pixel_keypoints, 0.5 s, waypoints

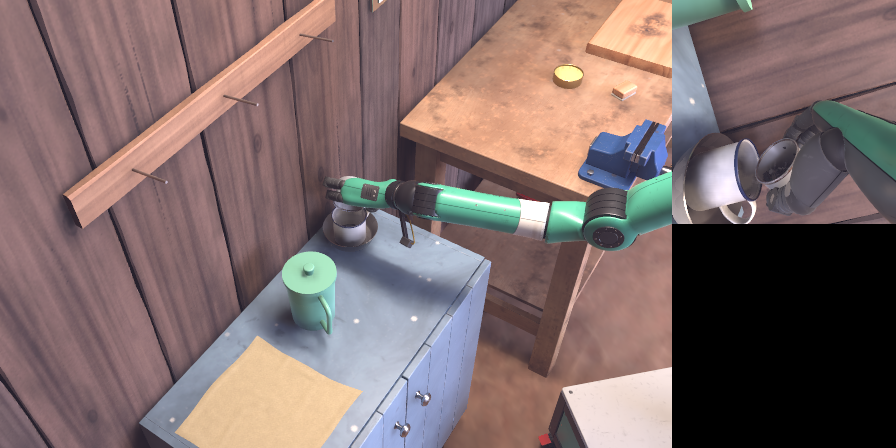R 34 -68 1816, -19 -3 98, -95 -26 -19, 65, tips 22 15 153, 30 100 154, 6 100 154. Camera 1414, -4 -68 -73

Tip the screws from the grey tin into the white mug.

R524468498525463498498455497t502531495i500481497m500489498
